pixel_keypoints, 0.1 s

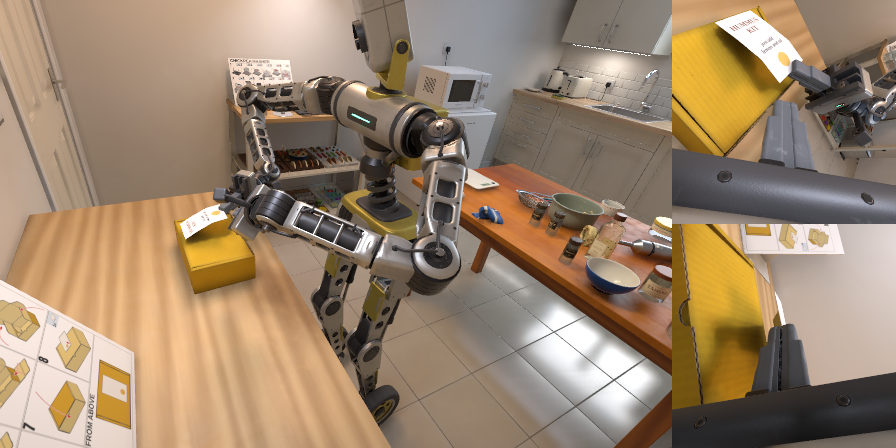R -296 -40 931, -41 54 -73, -2 -81 -58, 0. L -224 -23 811, -56 1 83, 46 -83 32, 0. Base. Camera 1466, 10 -85 -53

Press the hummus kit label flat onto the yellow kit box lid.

R415445500389479498388473503 L411454525395471519392482517 B500500500
